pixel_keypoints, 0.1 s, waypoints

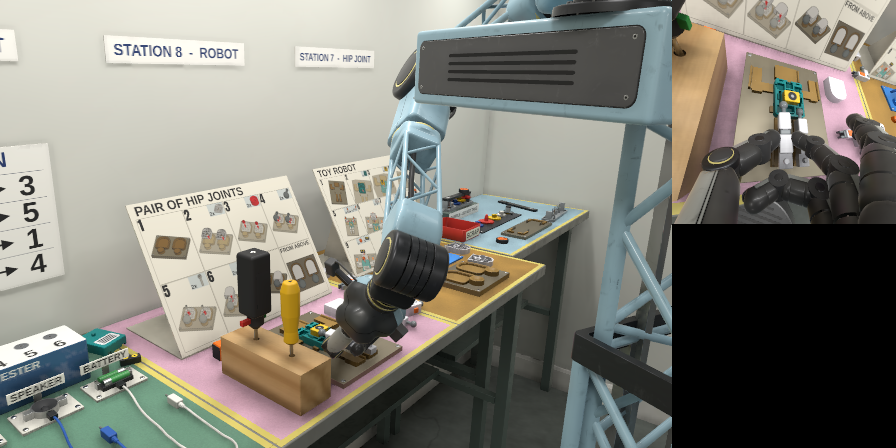R 17 199 971, -31 51 80, 66 -49 57, 12, tips 0 -17 176, 30 90 178, 0 19 180, -30 -25 119. Camera 510, 1 -96 -27

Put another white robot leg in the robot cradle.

R530631499504673505511664497t500510496i500500500m500485495r500500500
